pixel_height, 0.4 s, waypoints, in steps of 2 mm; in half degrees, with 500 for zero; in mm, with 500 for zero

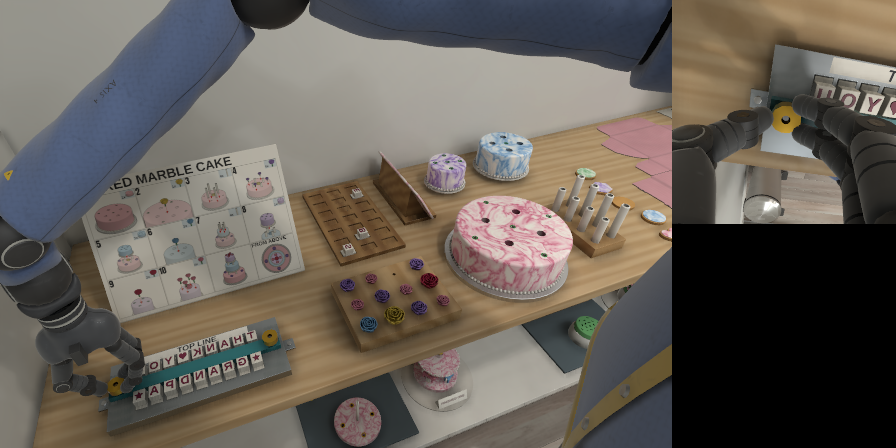R -412 655 383, 0 100 0, 90 0 44, 17, tips 0 -22 176, 15 17 178, -15 19 178. Camera 1563, -2 64 77, 100 3 0

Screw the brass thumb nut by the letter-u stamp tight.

R111381454501603500485t500510496i500491497m500490497
